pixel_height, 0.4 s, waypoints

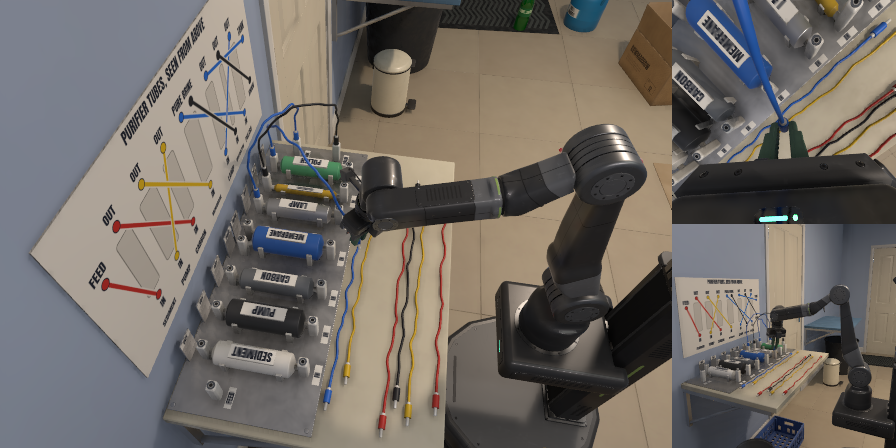R 48 866 628, -17 98 12, 74 5 67, 13. Base. Camera 999, 0 79 61, 100 0 0

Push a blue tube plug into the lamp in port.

R352200144538490533487 B500500500
